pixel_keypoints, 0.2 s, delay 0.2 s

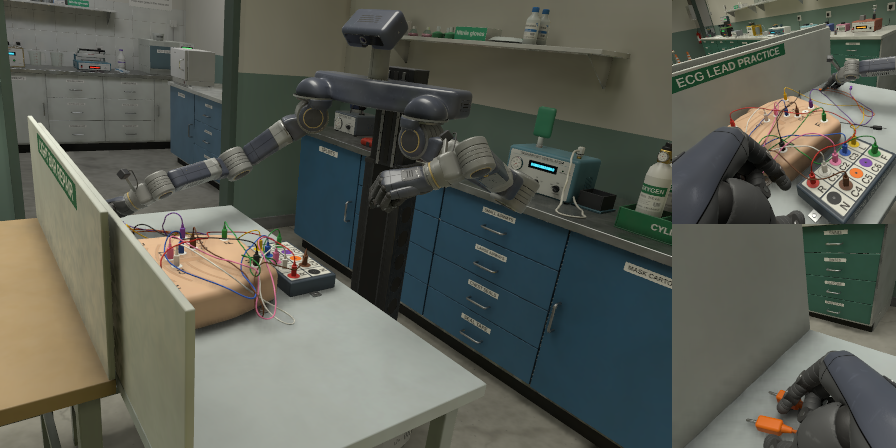R -701 23 1470, -45 83 -34, -84 -25 49, 11, tips 15 29 124, 15 66 125, 6 43 74, -10 40 66, -22 39 60. L 102 -42 1169, -35 62 70, 94 23 26, 11, tips 15 -28 125, 15 -65 126, 7 -43 74, -10 -41 66, -21 -39 60. Base. Camera 590, 10 -94 -33

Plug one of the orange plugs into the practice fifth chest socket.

R277464498254517499250514497t500500500i500500500m500500500r500500499l500500500 L567416500551473501537467499t500499500i500500500m500500500r500500500l499500500 B500500500
